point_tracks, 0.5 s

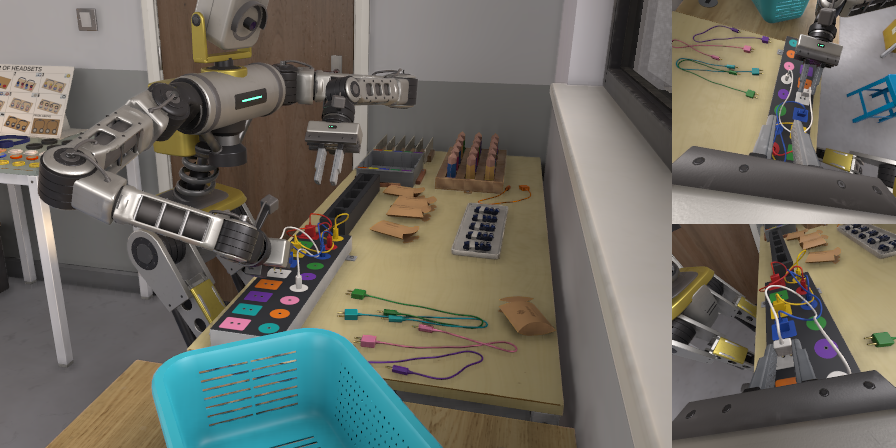R -117 69 1271, 22 20 95, 97 9 -24, 22. L -21 -95 1347, -17 92 -35, -97 -9 24, 22. Base. Camera 1320, 0 -94 -34
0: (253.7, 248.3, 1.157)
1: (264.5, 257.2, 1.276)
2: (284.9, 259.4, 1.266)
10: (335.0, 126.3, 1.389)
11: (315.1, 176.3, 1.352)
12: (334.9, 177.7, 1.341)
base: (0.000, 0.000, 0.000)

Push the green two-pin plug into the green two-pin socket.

0: (254.4, 253.4, 1.162)
1: (270.4, 262.4, 1.279)
2: (280.1, 263.5, 1.275)
10: (335.0, 126.4, 1.389)
11: (315.2, 176.3, 1.352)
12: (335.0, 177.7, 1.341)
